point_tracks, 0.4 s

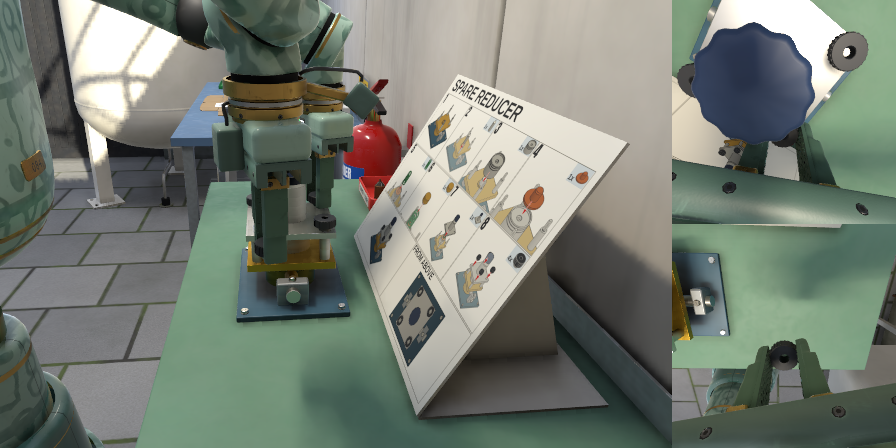R -62 17 511, -2 92 38, 36 36 -86, 25. L -26 -40 759, -2 93 38, -48 -34 81, 26. Base. Camera 1225, 2 -92 -38
0: (265.1, 114.0, 0.465)
1: (263.4, 232.5, 0.531)
2: (275.6, 251.2, 0.492)
10: (317.4, 108.2, 0.714)
11: (309.5, 189.6, 0.778)
12: (324.2, 199.3, 0.741)
base: (0.000, 0.000, 0.000)

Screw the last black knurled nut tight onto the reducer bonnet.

0: (265.4, 113.8, 0.466)
1: (266.9, 237.1, 0.520)
2: (272.3, 245.4, 0.503)
10: (318.3, 108.2, 0.717)
11: (321.0, 191.9, 0.771)
12: (314.2, 196.0, 0.754)
